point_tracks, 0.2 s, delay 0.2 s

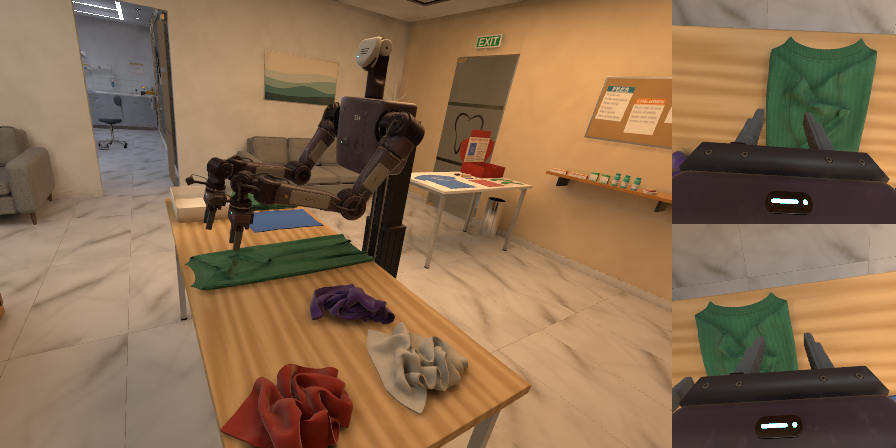R -472 -3 1186, -29 93 23, -47 -35 81, 55. L -334 64 1060, -23 93 29, -44 -37 82, 55. Base. Camera 1423, 11 -93 -36
0: (213.5, 191.2, 1.159)
1: (208.3, 225.8, 1.156)
2: (205.4, 218.8, 1.217)
10: (238.7, 208.3, 1.024)
11: (231.4, 238.0, 1.090)
12: (235.6, 247.5, 1.029)
base: (0.000, 0.000, 0.000)

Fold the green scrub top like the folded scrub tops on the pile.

0: (205.6, 190.0, 1.139)
1: (203.0, 225.3, 1.142)
2: (199.6, 217.9, 1.201)
10: (218.2, 209.6, 0.973)
11: (210.7, 240.8, 1.036)
12: (215.2, 251.0, 0.977)
